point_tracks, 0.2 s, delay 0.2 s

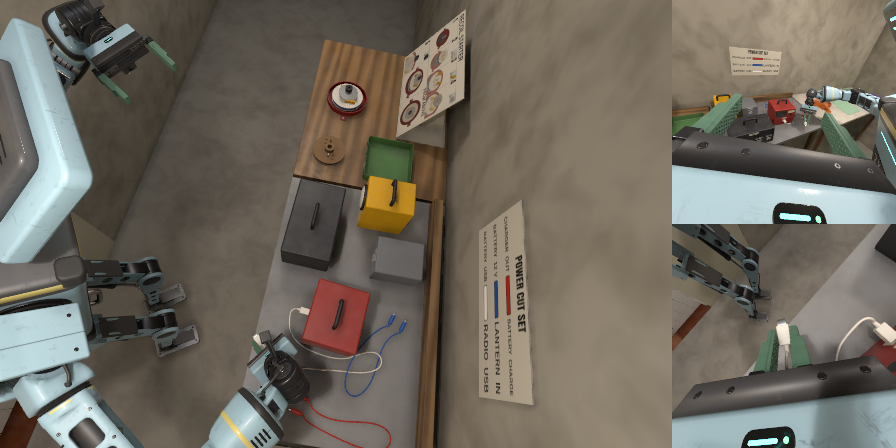R -205 318 960, -50 -14 85, 72 -61 33, 17. L -396 -304 751, 74 67 -9, -66 69 -29, 110. Base. Camera 1912, 11 -37 -92
0: (275.1, 361.6, 0.857)
1: (253.6, 345.6, 0.954)
2: (264.4, 335.9, 0.966)
10: (108.7, 43.8, 0.762)
11: (121.6, 97.1, 0.731)
12: (171.9, 61.9, 0.770)
base: (0.000, 0.000, 0.000)

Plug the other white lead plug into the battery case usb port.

0: (265.2, 348.4, 0.862)
1: (254.1, 325.5, 0.968)
2: (261.1, 322.3, 0.973)
10: (108.8, 43.8, 0.762)
11: (121.7, 97.1, 0.732)
12: (172.0, 61.9, 0.770)
